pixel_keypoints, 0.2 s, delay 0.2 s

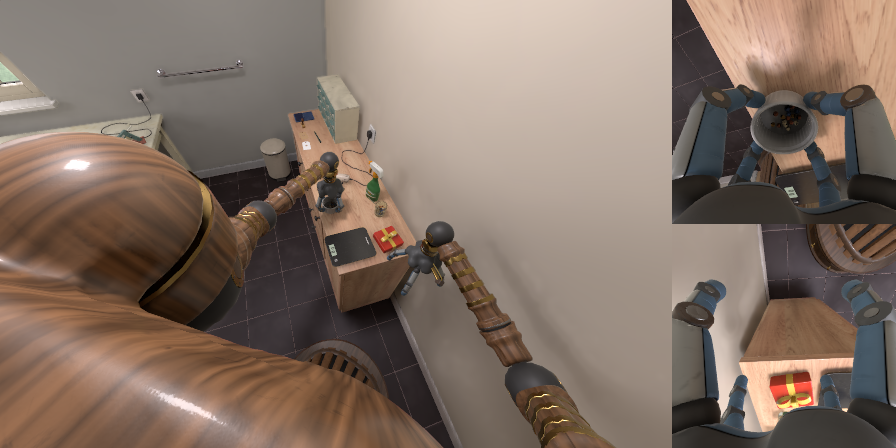R 326 192 936, 0 57 82, -85 -43 30, 195, tips 0 -110 179, 109 0 179, 0 109 179, -109 0 179. L -29 -106 1190, 0 57 82, 72 -57 39, 82, tips 0 50 178, 49 1 178, 0 -51 178, -51 0 178. Camera 968, 0 -57 -82

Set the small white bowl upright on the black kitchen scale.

R585548500602586500553549500 L496446461502463463490477466t500489496i483499495m500518495r518500494
